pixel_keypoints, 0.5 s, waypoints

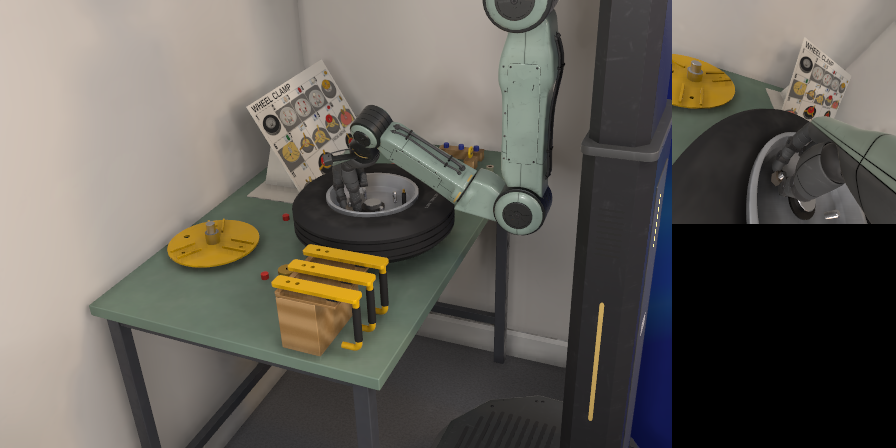R 34 -47 1768, 8 88 48, -32 -43 84, 0, tips 8 46 149, 32 69 150, 8 54 84, -14 51 74. Base. Camera 1647, -8 -88 -47

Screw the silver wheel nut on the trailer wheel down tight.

R510398500516472498511465502t515507496i491494496m500500500r500500499
